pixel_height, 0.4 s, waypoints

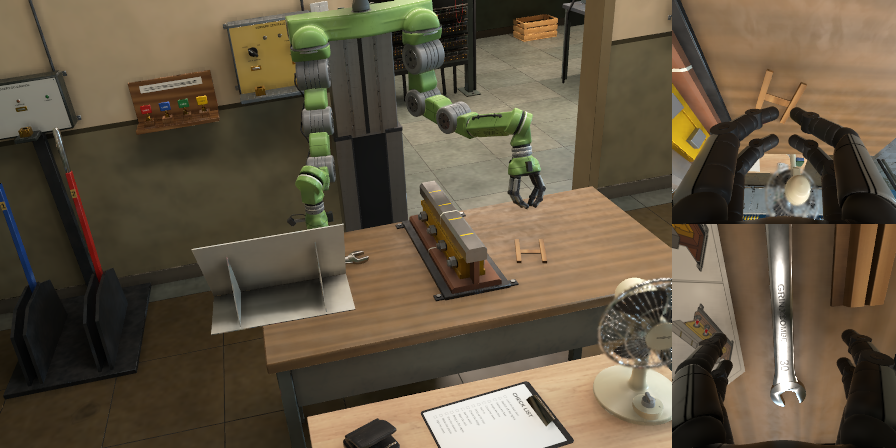R -171 1043 1716, 0 100 0, -13 0 99, 126, tips 18 -72 147, 18 73 146, -18 73 146, -18 -73 147. L 493 958 1740, 6 94 -34, 99 0 17, 11, tips 18 14 147, 18 -14 147, -18 -14 146, -18 14 147. Base. Camera 1099, -6 48 87, 99 12 0

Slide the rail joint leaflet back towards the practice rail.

R319249062500500500489t500509500i500492500m500491500r500508500 L527202141500500500499t500500500i500500500m500500500r500500500 B500500500
